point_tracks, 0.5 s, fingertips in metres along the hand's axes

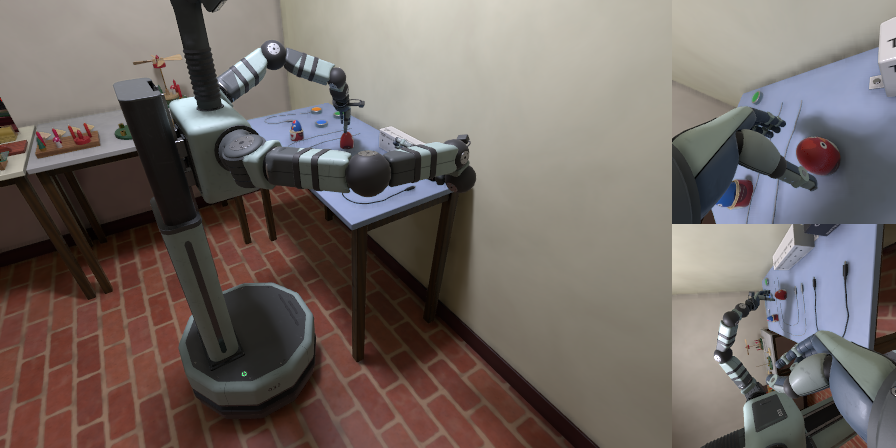R 165 -216 977, -76 -64 7, -3 15 99, 6, tips 13 26 104, 13 52 106, 6 37 62, -8 34 55. L 43 -404 1517, 4 81 59, -13 59 -80, 78, tips 12 6 105, 18 -85 105, 3 -84 105, -11 -85 102. Base. Camera 1416, -3 -81 -59
0: (432.2, 170.2, 0.968)
1: (397.9, 140.0, 0.964)
2: (396.0, 143.6, 0.990)
3 thumb: (0.013, 0.026, 0.104)
4 index: (0.013, 0.052, 0.106)
5 middle: (0.006, 0.037, 0.062)
6 ring: (-0.008, 0.034, 0.055)
10: (344.8, 96.0, 1.446)
11: (344.2, 129.9, 1.477)
12: (346.7, 121.0, 1.556)
13 thumb: (0.012, 0.006, 0.105)
14 index: (0.018, -0.085, 0.105)
15 middle: (0.003, -0.084, 0.105)
16 ring: (-0.011, -0.085, 0.102)
base: (0.000, 0.000, 0.000)

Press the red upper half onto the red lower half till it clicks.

0: (432.3, 170.3, 0.968)
1: (398.0, 140.1, 0.964)
2: (396.1, 143.7, 0.990)
10: (345.6, 106.7, 1.470)
11: (345.1, 139.3, 1.506)
12: (347.2, 131.1, 1.576)
13 thumb: (0.013, 0.001, 0.105)
14 index: (0.017, -0.079, 0.106)
15 middle: (0.004, -0.078, 0.105)
16 ring: (-0.011, -0.077, 0.102)
